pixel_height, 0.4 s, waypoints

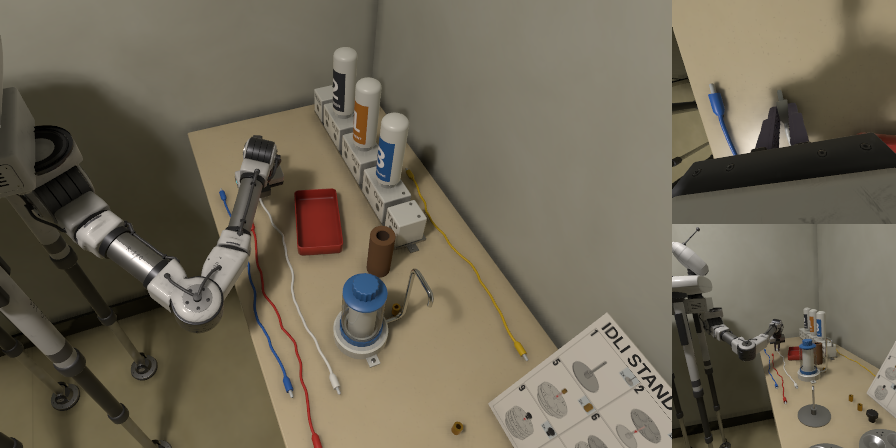R -187 953 896, -14 93 33, 93 1 38, 13. Base. Camera 968, 1 77 64, 100 -2 0

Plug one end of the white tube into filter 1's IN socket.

R258191020500501500487 B500500500
